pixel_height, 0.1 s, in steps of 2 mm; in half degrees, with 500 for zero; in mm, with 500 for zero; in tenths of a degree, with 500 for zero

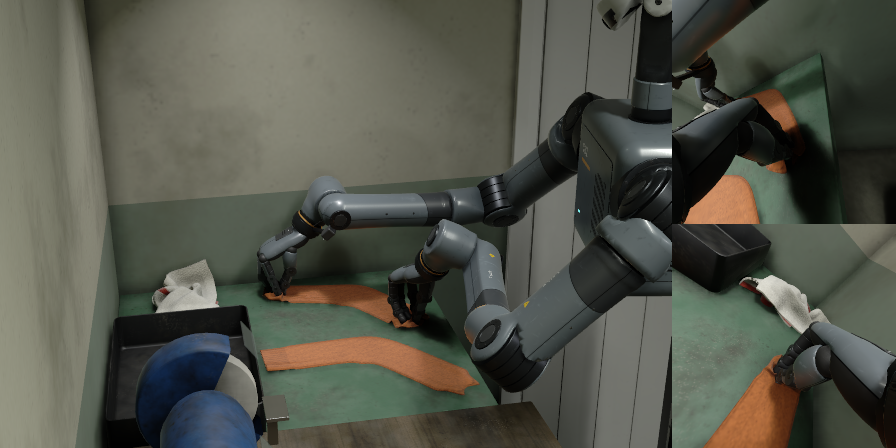R -137 863 1760, -2 100 -1, -100 -3 -7, 0, tips 15 39 124, 23 47 124, 6 51 125, -13 48 121. L 135 865 1645, -2 100 2, 61 3 -79, 0, tips 14 -39 125, 24 -49 124, 6 -51 125, -13 -48 121. Base. Camera 1732, -1 38 93, 100 2 0

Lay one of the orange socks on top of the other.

R277287438500500500501t508541478i498479488m500486493r500500500 L413312436500500500500t508458477i498523488m500513493r500499500 B500500500
